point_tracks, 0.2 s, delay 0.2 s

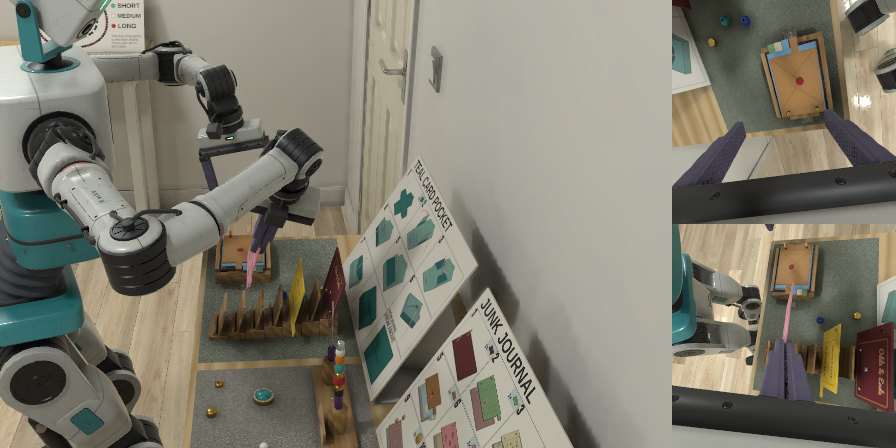R -137 36 1355, -31 55 78, 95 22 22, 1. L -184 -52 1612, 18 86 49, -98 17 8, 112. Base. Camera 865, 2 -88 -48
0: (274.5, 204.9, 1.262)
1: (251.9, 242.0, 1.353)
2: (263.6, 244.7, 1.357)
10: (233.6, 146.7, 1.553)
11: (217.2, 203.4, 1.617)
12: (278.3, 192.9, 1.607)
base: (0.000, 0.000, 0.000)

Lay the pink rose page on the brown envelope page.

0: (303.6, 192.6, 1.324)
1: (271.9, 219.5, 1.416)
2: (281.4, 224.1, 1.421)
10: (227.3, 135.3, 1.532)
11: (230.0, 194.4, 1.605)
12: (284.8, 171.1, 1.566)
